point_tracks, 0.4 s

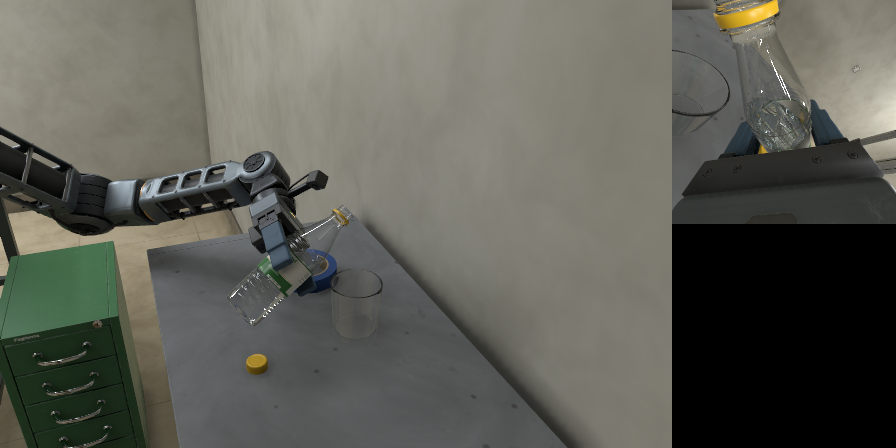R -60 69 779, 28 67 -69, -41 -57 -71, 63. Camera 560, 1 -88 -47
0: (275.9, 216.3, 0.862)
1: (305.9, 286.1, 0.809)
2: (278.7, 256.5, 0.750)

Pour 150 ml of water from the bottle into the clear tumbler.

0: (273.7, 244.4, 0.857)
1: (288.8, 316.1, 0.785)
2: (267.7, 278.8, 0.738)
